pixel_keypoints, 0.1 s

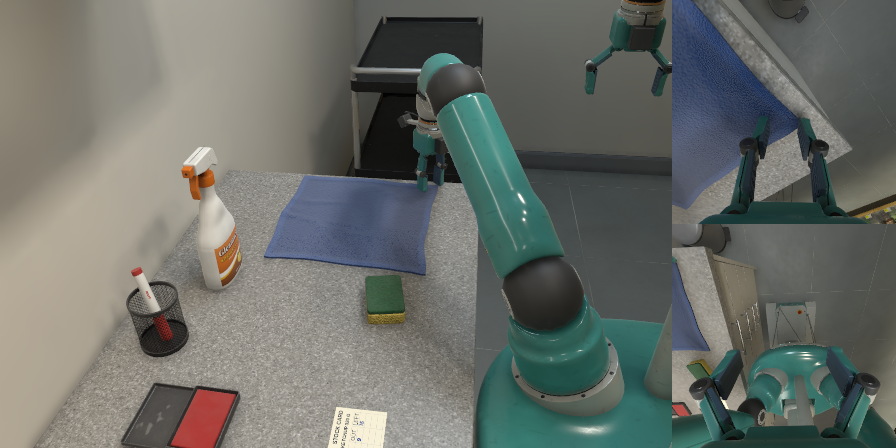R 497 -227 1023, 5 82 57, 98 8 -20, 96. L 216 -97 1345, 6 82 57, 84 -34 41, 35. Camera 728, -5 -82 -57

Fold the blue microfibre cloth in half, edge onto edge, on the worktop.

R799200500 L594368502600435501584444504
